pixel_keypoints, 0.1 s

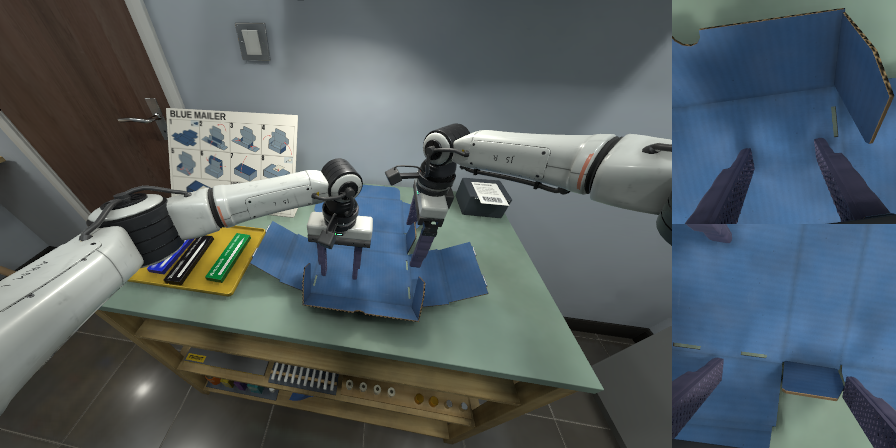R 196 41 611, 1 70 72, 14 -71 69, 126. L 9 116 596, 0 74 67, -99 -9 10, 64. Base. Head 10 42. Camera 1319, 0 -74 -67

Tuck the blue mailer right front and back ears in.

R590465468580557463575495468 L503526523486573520520579520 B500500500
